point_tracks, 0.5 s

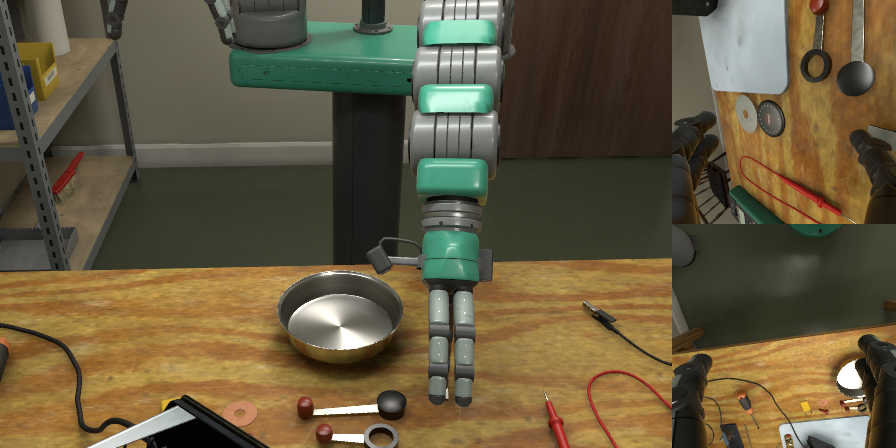R -211 -250 915, 0 85 52, 100 3 -5, 126, tips 0 -75 146, 12 74 147, -12 74 147. L 106 155 698, -6 99 -14, 8 15 99, 120, tips 0 69 146, 12 -68 147, -12 -68 147. Camera 1333, 0 -85 -52
0: (157.9, -72.0, 0.852)
1: (114.1, 27.1, 0.918)
2: (226.6, 29.0, 0.911)
3: (0.000, -0.075, 0.146)
4: (0.012, 0.074, 0.147)
5: (-0.012, 0.074, 0.147)
10: (448.8, 259.2, 0.715)
11: (439.1, 376.7, 0.767)
12: (449.6, 387.0, 0.629)
13: (0.000, 0.069, 0.146)
14: (0.012, -0.068, 0.147)
15: (-0.012, -0.068, 0.147)

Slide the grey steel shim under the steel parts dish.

0: (157.8, -72.0, 0.852)
1: (114.1, 27.1, 0.918)
2: (226.6, 28.8, 0.911)
10: (448.5, 275.1, 0.721)
11: (439.2, 390.5, 0.773)
12: (449.5, 403.7, 0.635)
13: (0.000, 0.070, 0.146)
14: (0.012, -0.067, 0.147)
15: (-0.012, -0.067, 0.147)
